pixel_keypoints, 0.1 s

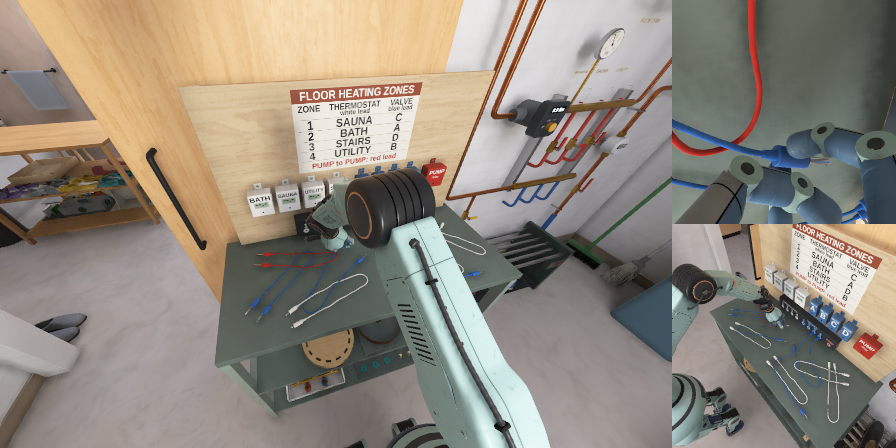R 15 89 879, 22 43 88, 44 -85 30, 21, tips 0 28 100, 13 4 134, -13 4 134. Base. Camera 685, 0 -75 -66

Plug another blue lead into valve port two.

R499508490504531494506523489t500500500i491499496m511498494 B500500500
